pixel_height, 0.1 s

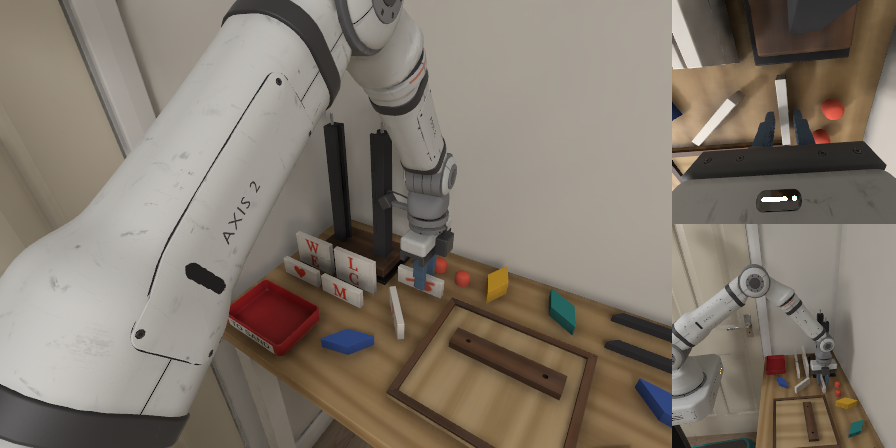R 130 494 556, 0 100 0, 62 0 79, 26. Base. Camera 526, -5 54 84, 100 8 0

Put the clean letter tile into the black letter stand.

R424276034500500500502 B500500500
